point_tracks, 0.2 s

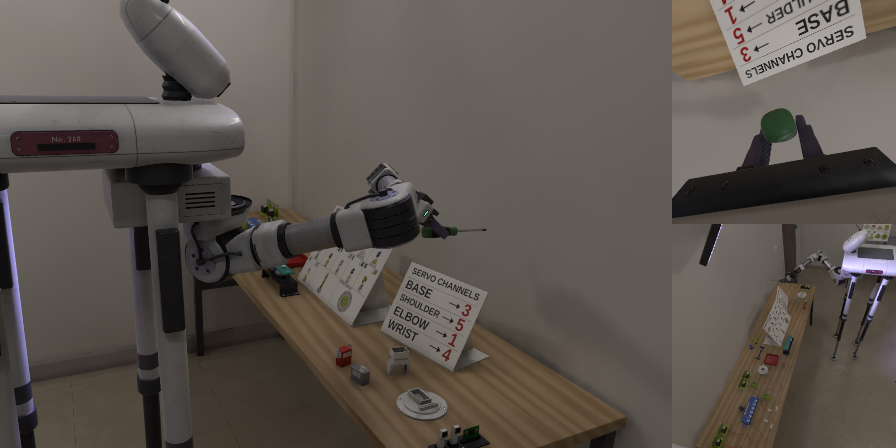R 264 19 1462, 68 55 49, -42 -25 87, 33. Base. Camera 741, 3 -96 -27
0: (408.9, 203.9, 1.404)
1: (443.5, 233.2, 1.439)
2: (431.6, 227.9, 1.485)
base: (0.000, 0.000, 0.000)

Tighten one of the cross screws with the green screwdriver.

0: (408.9, 203.8, 1.403)
1: (439.8, 231.4, 1.453)
2: (435.3, 229.3, 1.471)
base: (-0.004, 0.040, 0.000)
